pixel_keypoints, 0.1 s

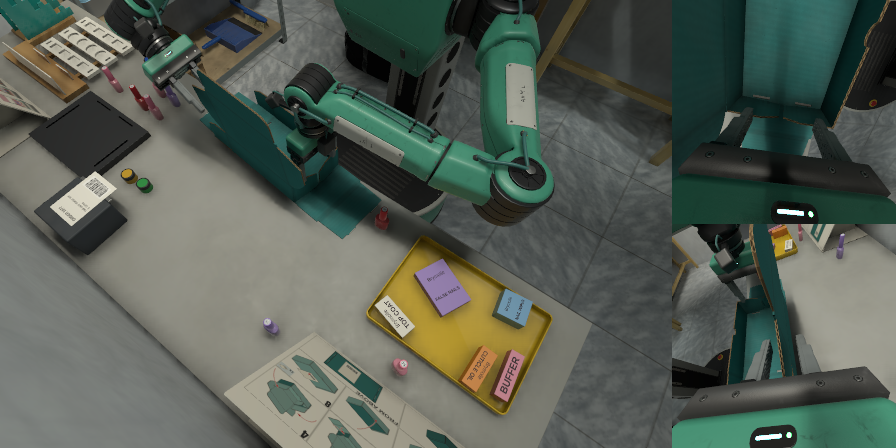R -274 -262 791, 64 72 27, -68 69 -25, 33. L -43 -134 828, 0 46 89, 68 -66 33, 84. Base. Camera 752, -1 -46 -89

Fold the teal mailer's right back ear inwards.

R314231523366290523348312522 L478357514496390514463434511 B500500500
